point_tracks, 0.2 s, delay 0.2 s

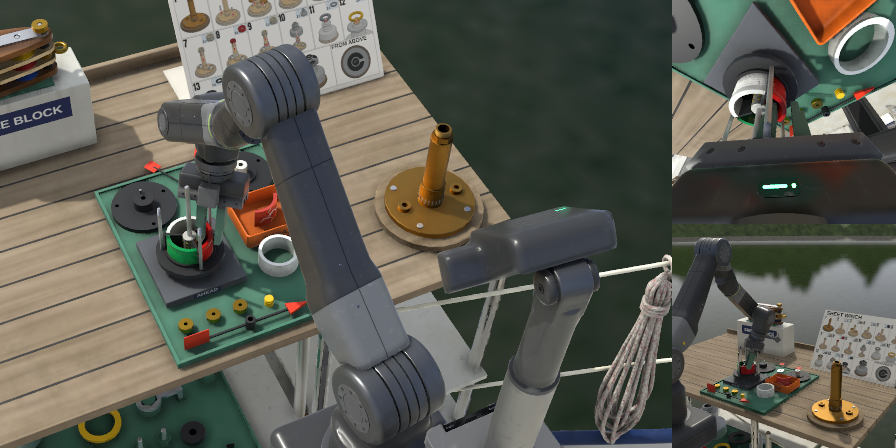R -216 19 1920, -13 86 49, 98 19 -8, 19. Base. Camera 1580, 6 -65 -76
0: (214.0, 171.9, 1.861)
1: (197.8, 231.7, 1.921)
2: (220.0, 236.1, 1.918)
base: (0.000, 0.000, 0.000)

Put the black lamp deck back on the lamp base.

0: (213.5, 156.4, 1.833)
1: (197.1, 217.6, 1.893)
2: (219.6, 222.0, 1.890)
